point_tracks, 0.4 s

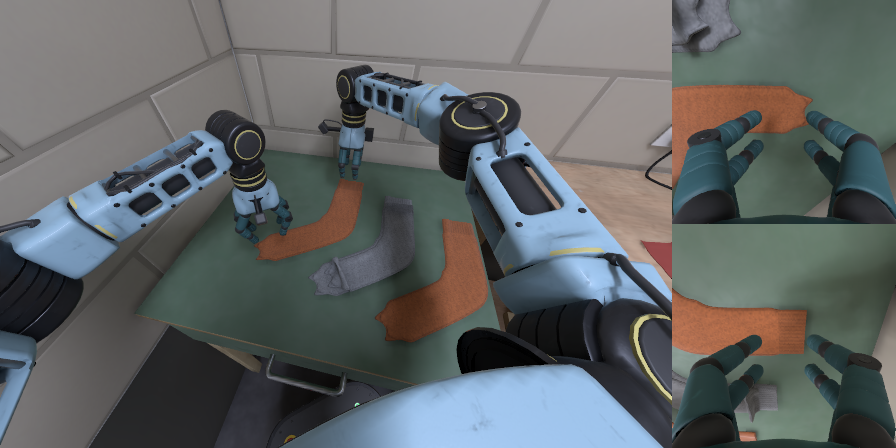R 43 -166 678, 0 66 75, 21 -74 64, 46, tips 19 -31 131, 19 32 131, -19 32 131, -19 -32 131. L -157 10 524, -1 66 75, -94 26 -24, 46, tips 19 31 131, 19 -31 131, -19 -31 131, -19 31 131. Base. Head -24 49. Camera 626, 0 -66 -75
0: (352.2, 127.2, 0.588)
1: (347.8, 173.4, 0.657)
2: (351.6, 160.5, 0.699)
3: (0.019, -0.031, 0.131)
4: (0.019, 0.032, 0.131)
5: (-0.019, 0.032, 0.131)
6: (-0.019, -0.032, 0.131)
10: (252.3, 186.7, 0.434)
11: (251.6, 231.5, 0.517)
12: (280.5, 223.8, 0.532)
13: (0.019, 0.031, 0.131)
14: (0.019, -0.031, 0.131)
15: (-0.019, -0.031, 0.131)
16: (-0.019, 0.031, 0.131)
base: (0.000, 0.000, 0.000)
head: (-0.420, 0.852)

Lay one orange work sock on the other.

0: (351.6, 146.3, 0.627)
1: (347.6, 187.2, 0.699)
2: (351.0, 175.4, 0.737)
3: (0.019, -0.028, 0.132)
4: (0.019, 0.028, 0.131)
5: (-0.019, 0.028, 0.131)
6: (-0.019, -0.029, 0.131)
10: (259.4, 206.2, 0.475)
11: (259.5, 244.3, 0.559)
12: (283.5, 237.6, 0.572)
13: (0.019, 0.028, 0.131)
14: (0.019, -0.028, 0.131)
15: (-0.019, -0.028, 0.131)
16: (-0.019, 0.028, 0.131)
